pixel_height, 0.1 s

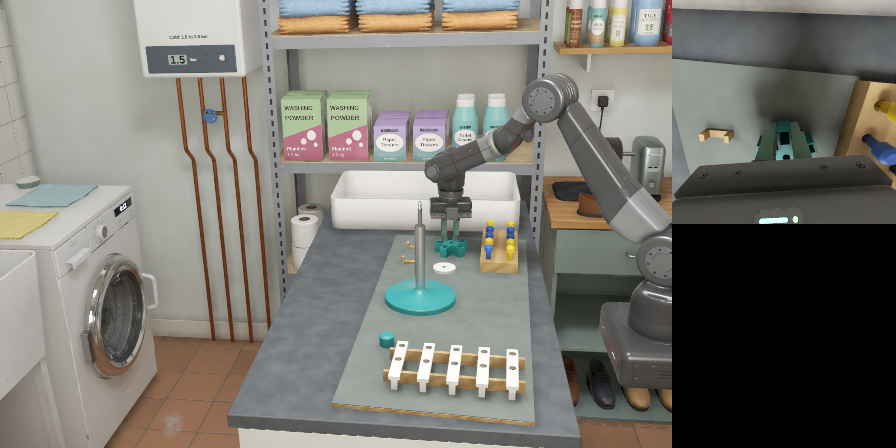R 285 788 1907, 0 100 0, 100 0 -4, 18. Base. Camera 819, -1 36 93, 100 4 0

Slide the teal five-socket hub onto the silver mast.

R449239032500500500482 B500500500
